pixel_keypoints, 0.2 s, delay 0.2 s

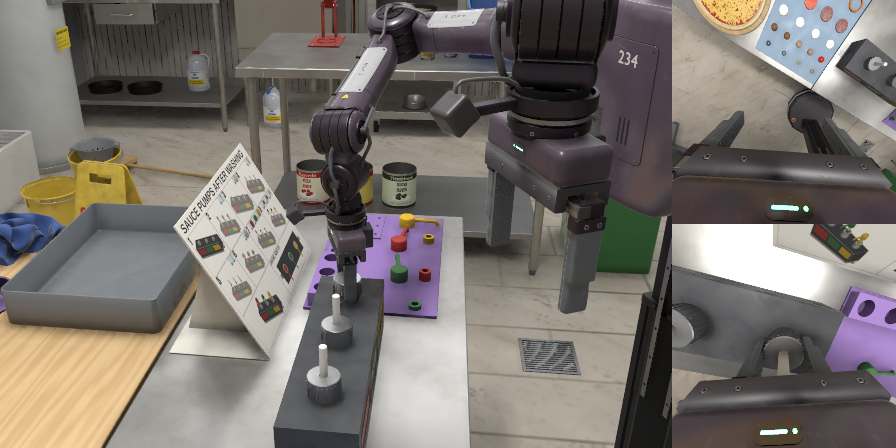R 19 108 1292, 2 90 44, -18 -43 89, 50. L 169 32 623, 2 90 44, -29 -41 86, 110. Base. Camera 1601, -2 -90 -44

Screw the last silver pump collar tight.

R510497500500599508521577493 L710355500 B500500500
